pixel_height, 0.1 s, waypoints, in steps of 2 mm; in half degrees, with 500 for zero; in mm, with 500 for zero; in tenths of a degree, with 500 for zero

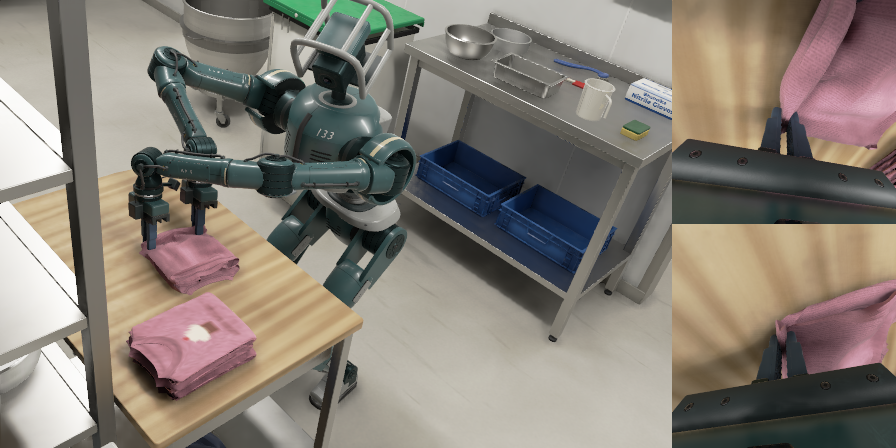R -204 1072 1405, 2 97 -26, 58 -22 -79, 8. L -308 1073 1329, 4 98 -21, 69 -19 -70, 9. Base. Camera 1892, 8 58 81, 99 -14 0

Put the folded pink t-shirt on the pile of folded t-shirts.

R199218429501500501496 L150232428500500500496 B500500500
